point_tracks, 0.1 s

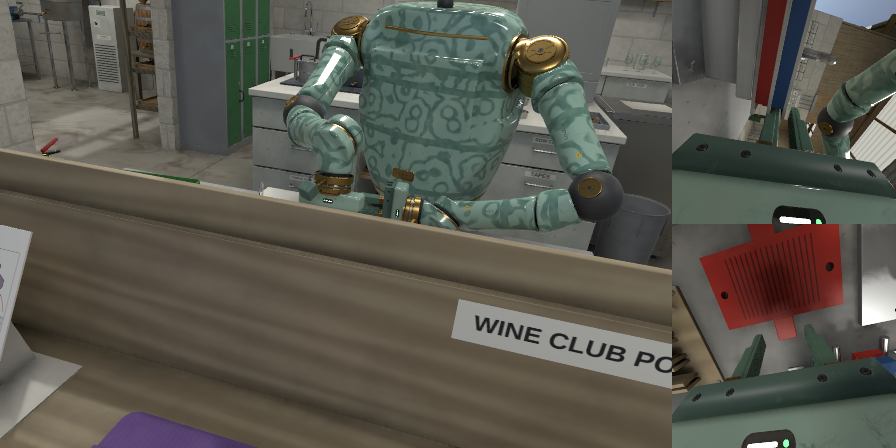R -19 56 933, -11 96 27, -95 -18 24, 55. L 34 -50 1122, -97 -17 19, 7 -90 -43, 14. Base. Camera 527, 7 -90 -42
0: (331.6, 190.0, 0.901)
1: (343.9, 257.3, 0.924)
2: (305.5, 249.5, 0.942)
10: (404.0, 209.2, 1.100)
11: (350.9, 193.3, 1.115)
12: (349.6, 207.5, 1.130)
base: (0.000, 0.000, 0.000)

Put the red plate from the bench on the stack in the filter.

0: (330.9, 209.3, 0.917)
1: (343.0, 275.1, 0.940)
2: (305.3, 267.2, 0.957)
10: (407.9, 209.5, 1.099)
11: (354.7, 193.5, 1.114)
12: (353.3, 207.7, 1.128)
